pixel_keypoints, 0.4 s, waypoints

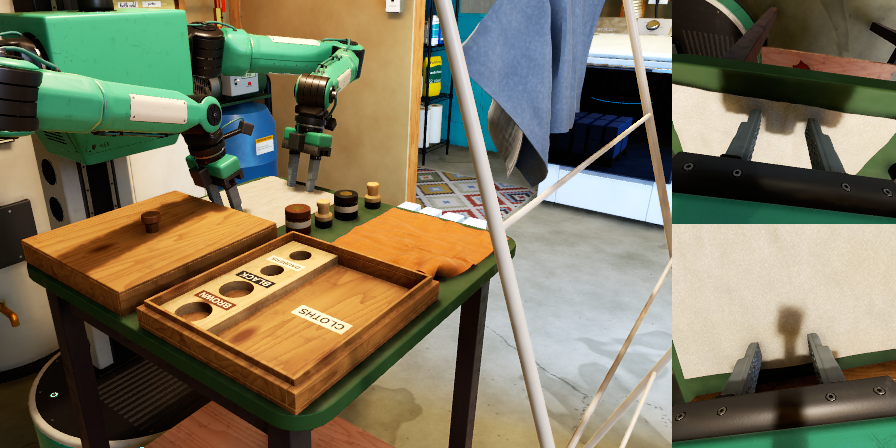R -220 -31 1164, 18 82 55, 76 24 -60, 51. L -81 -92 1306, -16 97 20, 75 25 -61, 48. Base. Camera 435, -1 -92 -39

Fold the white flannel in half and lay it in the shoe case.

R376401502385473497401482507 L473363502473443506457437497 B500500500
